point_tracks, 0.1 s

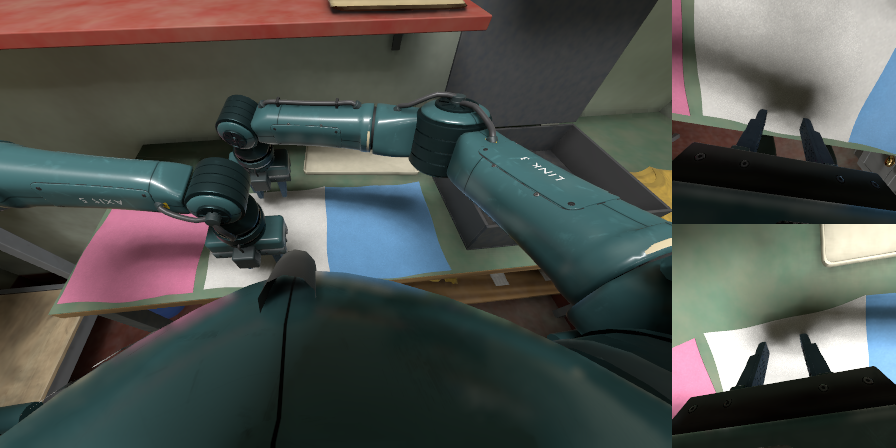R -149 -75 568, -1 39 92, 100 -7 5, 44. L -135 70 461, 0 52 86, 100 -6 4, 47. Base. Head -8 55. Camera 459, 0 -57 -82
0: (256.7, 158.4, 0.457)
1: (257.5, 191.9, 0.566)
2: (285.0, 190.1, 0.569)
10: (243.8, 228.7, 0.359)
11: (281.7, 258.8, 0.463)
12: (246.3, 261.2, 0.460)
base: (0.000, 0.000, 0.000)
head: (-0.141, 0.959)

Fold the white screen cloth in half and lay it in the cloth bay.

0: (257.2, 160.1, 0.460)
1: (257.8, 193.1, 0.569)
2: (285.2, 191.3, 0.572)
10: (244.5, 230.3, 0.361)
11: (282.0, 259.8, 0.465)
12: (246.8, 262.2, 0.463)
head: (-0.143, 0.957)
